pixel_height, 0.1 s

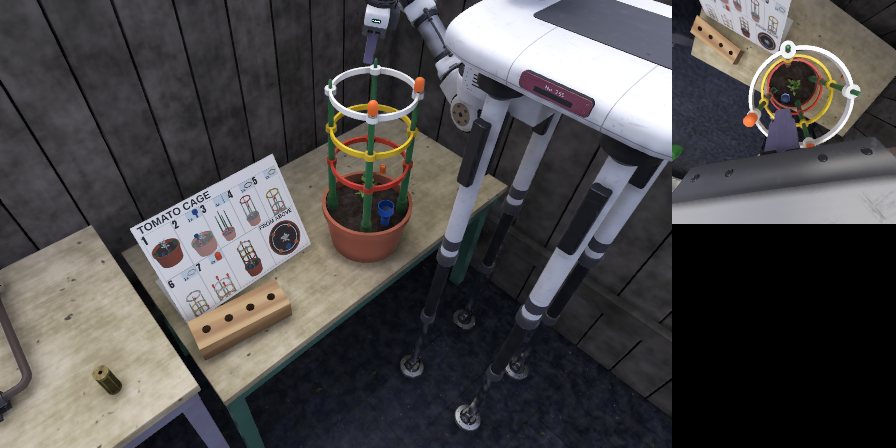R 71 501 948, -13 99 2, 12 0 99, 0. Base. Camera 1153, 0 74 67, 100 0 0

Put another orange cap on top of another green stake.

R367056651500500500540 B500500500
